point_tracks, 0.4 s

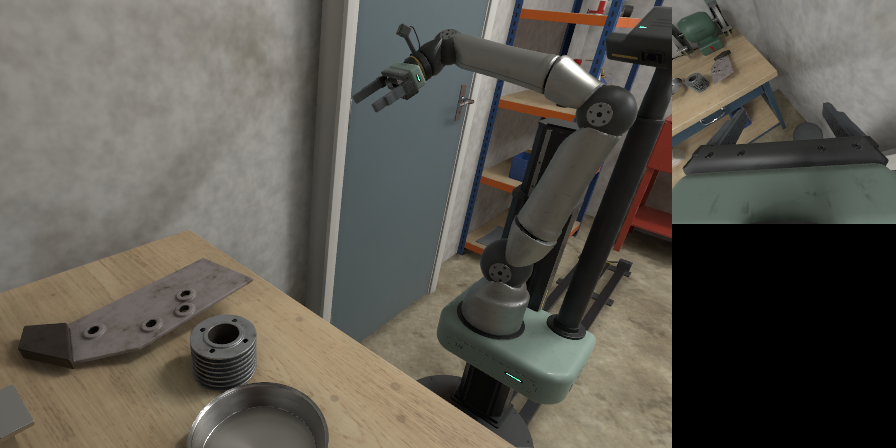R 72 -276 1011, -83 56 -5, -31 -39 87, 110. Base. Camera 471, 8 -89 -46
0: (410.6, 71.2, 1.017)
1: (378.4, 104.8, 0.955)
2: (356.8, 96.2, 1.067)
base: (0.000, 0.000, 0.000)

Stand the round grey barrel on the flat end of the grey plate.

0: (408.7, 71.8, 1.012)
1: (376.2, 105.7, 0.950)
2: (354.7, 97.0, 1.062)
base: (-0.001, 0.000, 0.000)
